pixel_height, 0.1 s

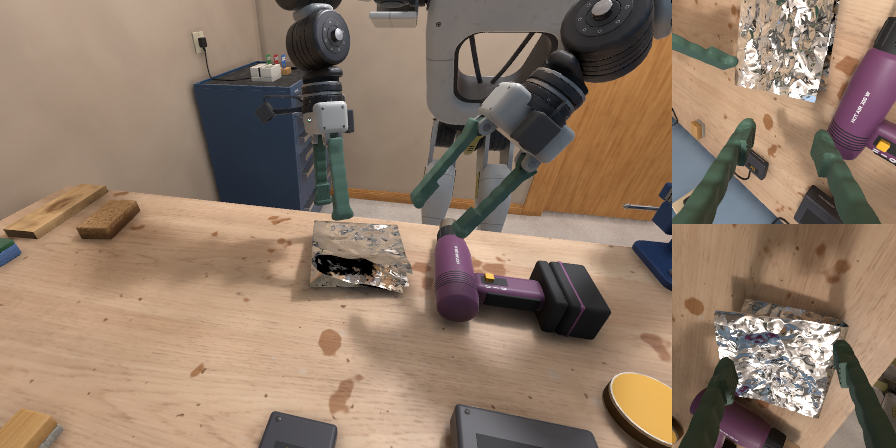R -11 289 489, 7 95 -29, -31 30 90, 101. L 141 235 377, -58 81 -9, 81 57 -11, 60. Camera 391, -1 56 83, 100 1 0

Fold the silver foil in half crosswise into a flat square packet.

R327207099502517493497 L442210155
